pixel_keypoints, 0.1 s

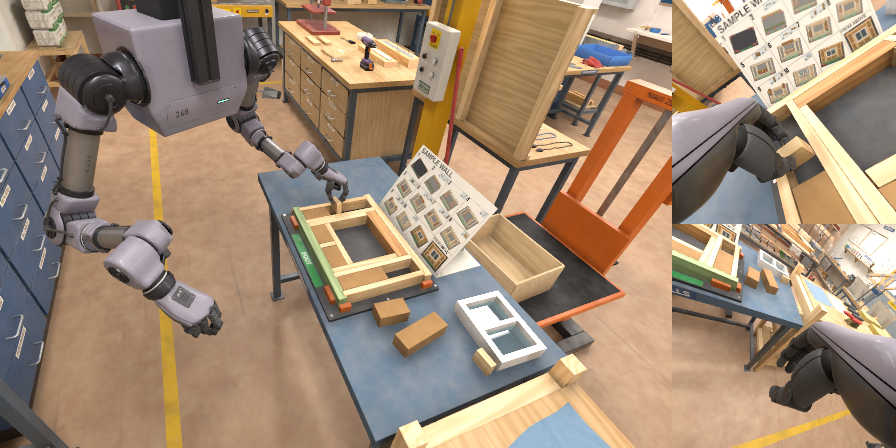R -304 230 838, -8 77 64, 98 17 -7, 29, tips 15 25 124, 22 69 126, 5 68 125, -11 40 66, -27 38 60. L 2 -88 1383, -2 82 57, -93 19 -31, 14, tips 15 -33 124, 22 -62 125, 5 -62 125, -12 -43 56, -28 -40 51. Base. Camera 894, 8 -77 -64

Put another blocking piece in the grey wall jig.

R357598500355646500377652500t500500500i500501500m500500500r500500500l500500500 L501424495497467501502465498t503479493i499511496m500510496r500500500l500501501 B500500500
